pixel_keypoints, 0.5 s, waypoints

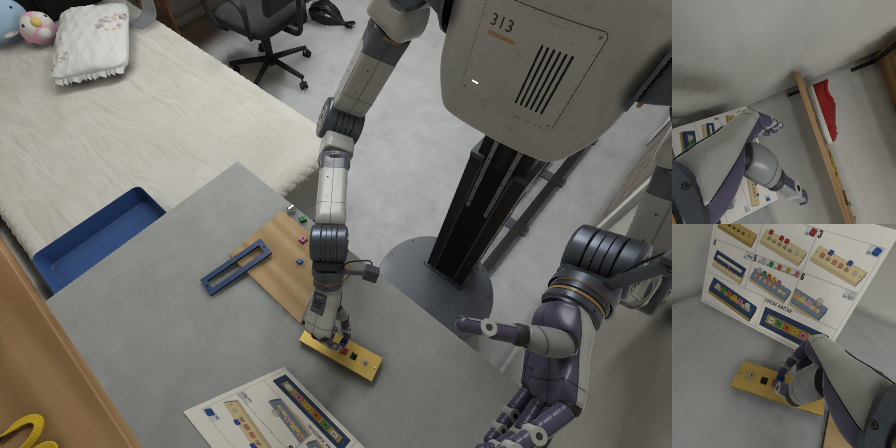R 14 245 778, 37 67 64, -54 72 -43, 2, tips 15 34 124, 16 57 125, 6 45 63, -10 43 56, -22 42 50. L 139 155 352, -98 9 -19, -15 -95 29, 96, tips 15 12 123, 21 -106 124, 4 -106 125, -13 -107 122, -28 -104 102. Base. Camera 1642, -3 -53 -85

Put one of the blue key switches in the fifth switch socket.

R487644514511680512508689515t501508498i501493497m500500501r500500500l501500500 L754711498631649498662845497 B500500500
